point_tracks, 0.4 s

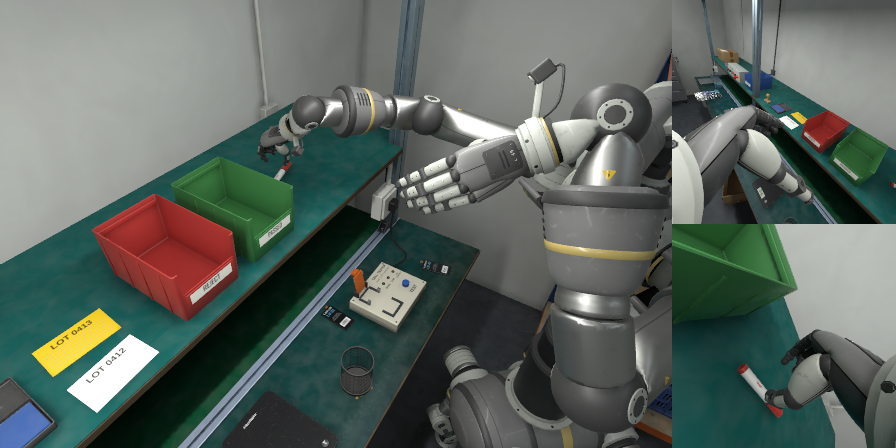R -157 -165 1095, 1 52 85, -97 -19 12, 26, tips 13 13 104, 13 66 105, 5 37 63, -9 34 55, -18 33 50. L 127 -66 556, -46 11 88, 80 -37 47, 81, tips 13 10 103, 18 -89 104, 3 -89 105, -11 -90 102, -24 -88 86. Camera 1006, 1 -77 -64
0: (267.7, 126.4, 0.992)
1: (282.8, 161.0, 1.092)
2: (266.0, 158.0, 1.098)
3: (0.013, 0.013, 0.104)
4: (0.013, 0.066, 0.105)
5: (0.005, 0.037, 0.063)
6: (-0.009, 0.034, 0.055)
7: (-0.018, 0.033, 0.050)
10: (505.4, 148.3, 0.450)
11: (456.4, 161.2, 0.580)
12: (403.5, 185.5, 0.532)
13: (0.013, 0.010, 0.103)
14: (0.018, -0.089, 0.104)
15: (0.003, -0.089, 0.105)
16: (-0.011, -0.090, 0.102)
17: (-0.024, -0.088, 0.086)

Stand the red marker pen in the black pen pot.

0: (255.8, 133.0, 1.011)
1: (275.4, 166.2, 1.108)
2: (259.7, 163.5, 1.118)
5: (0.005, 0.037, 0.062)
7: (-0.018, 0.032, 0.050)
10: (505.4, 148.5, 0.450)
11: (456.4, 161.3, 0.579)
12: (403.4, 185.7, 0.532)
